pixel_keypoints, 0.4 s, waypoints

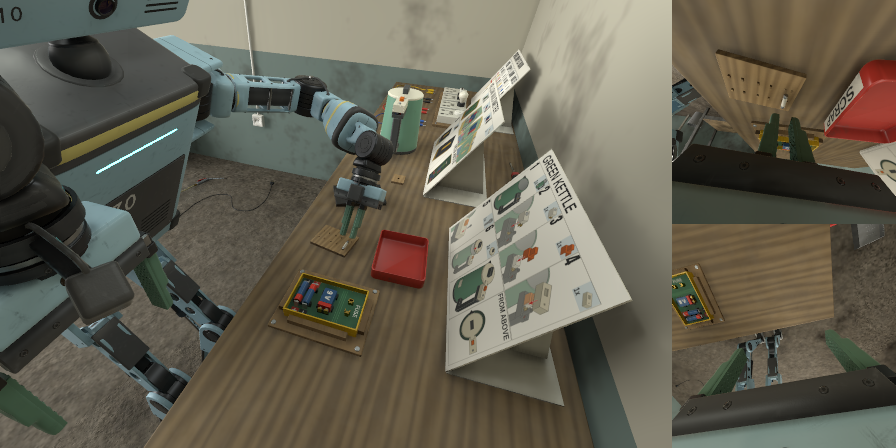R -201 111 289, -3 78 63, -31 59 -74, 110. L 31 20 789, -29 95 9, 89 30 -34, 15. Base. Camera 560, 4 -78 -63

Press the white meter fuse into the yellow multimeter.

L523454523515526521503520521 B500500500
